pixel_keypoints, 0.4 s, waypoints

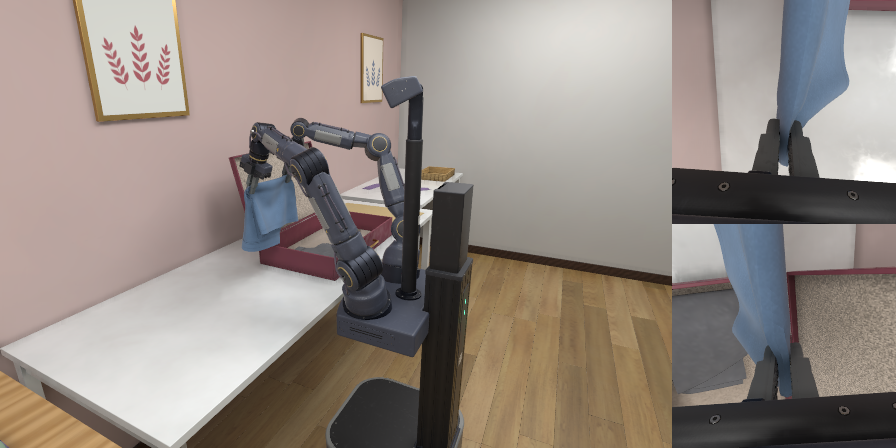R -209 -188 1674, -31 83 47, -81 -48 32, 10. L -316 -127 1492, -30 83 46, 82 48 -32, 8. Base. Camera 1501, -2 -95 -31

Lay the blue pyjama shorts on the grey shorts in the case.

R457392501451433502447430500 L421404501416449502413446499 B500385499
